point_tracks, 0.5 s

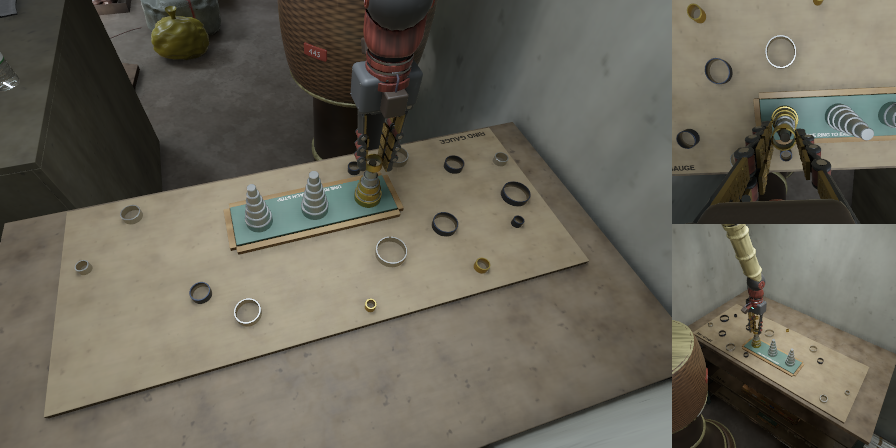R 68 -119 682, -2 57 82, -96 22 -18, 31. Camera 635, 3 -56 -83
0: (381.8, 100.6, 0.583)
1: (386.7, 153.7, 0.687)
2: (359.8, 159.2, 0.677)

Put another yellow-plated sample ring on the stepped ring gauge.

0: (379.2, 112.1, 0.599)
1: (382.1, 162.7, 0.702)
2: (360.4, 167.2, 0.695)
